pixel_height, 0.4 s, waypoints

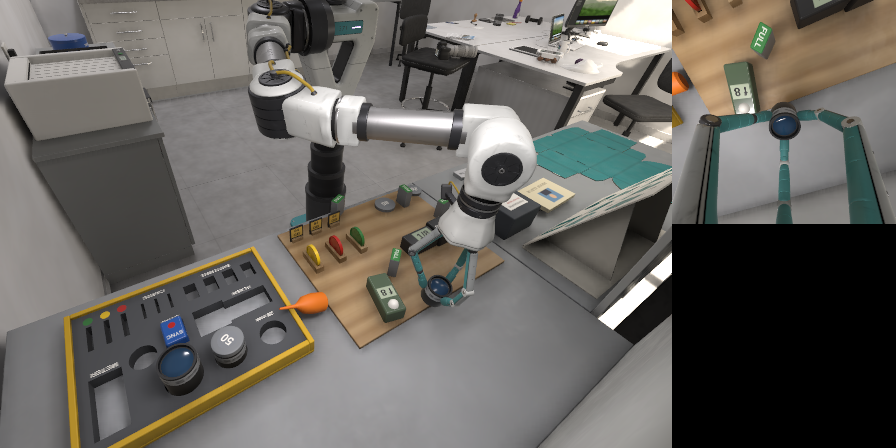R 218 504 407, -3 100 4, 95 4 -31, 40, tips 0 -26 198, 23 15 199, -22 14 199. Base. Camera 598, 3 65 76, 100 -5 0

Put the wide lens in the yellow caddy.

R372289118491533496485t500537485i452468474m548472474 B500500500
